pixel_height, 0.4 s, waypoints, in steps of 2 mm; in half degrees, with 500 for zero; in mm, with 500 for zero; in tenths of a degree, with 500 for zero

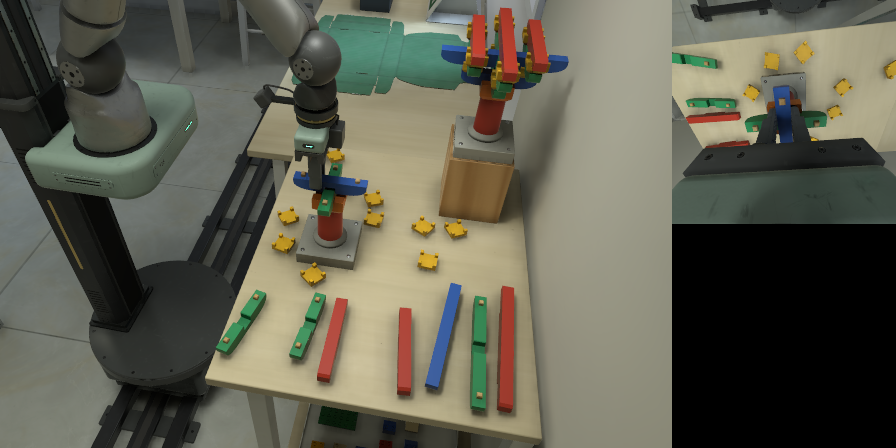R -27 603 728, 0 100 0, 19 0 98, 19. Base. Camera 1524, 1 70 71, 100 -1 0

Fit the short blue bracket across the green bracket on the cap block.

R316185450500500500481
